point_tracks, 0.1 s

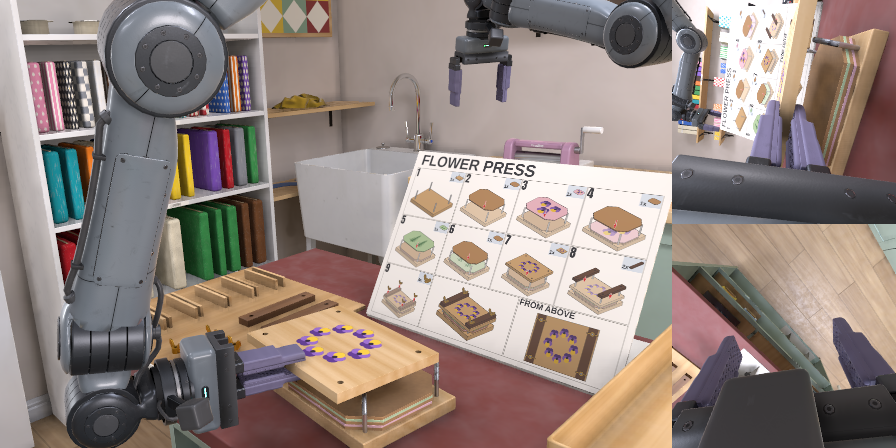R 295 -262 1267, 3 91 41, 97 -13 21, 94. L -51 161 713, 91 -12 40, 1 97 25, 11. Base. Camera 1286, -4 -97 -26
0: (481.3, 36.3, 1.217)
1: (451.8, 98.8, 1.255)
2: (502.4, 94.1, 1.279)
10: (187.6, 385.0, 0.664)
11: (291.6, 373.9, 0.717)
12: (290.7, 349.4, 0.709)
base: (0.000, 0.000, 0.000)

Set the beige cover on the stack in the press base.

0: (481.1, 36.3, 1.217)
1: (451.6, 98.8, 1.255)
2: (502.2, 94.1, 1.279)
10: (188.1, 386.6, 0.667)
11: (291.4, 370.1, 0.718)
12: (290.7, 354.5, 0.713)
